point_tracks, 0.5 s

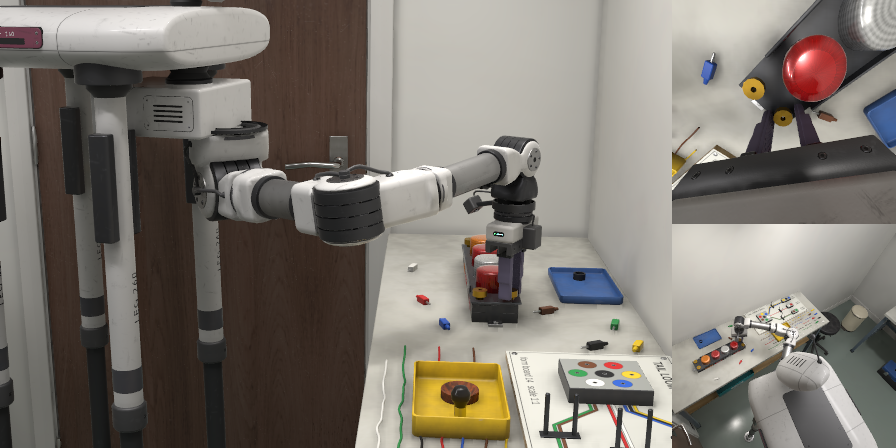R 291 109 1547, 0 97 23, 55 -19 81, 30. Base. Camera 1389, 0 -97 -24
0: (512.2, 218.4, 1.520)
1: (503.0, 292.1, 1.527)
2: (515.0, 284.8, 1.567)
base: (0.000, 0.000, 0.000)

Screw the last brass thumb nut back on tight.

0: (512.3, 218.1, 1.520)
1: (511.9, 289.8, 1.537)
2: (506.3, 286.4, 1.556)
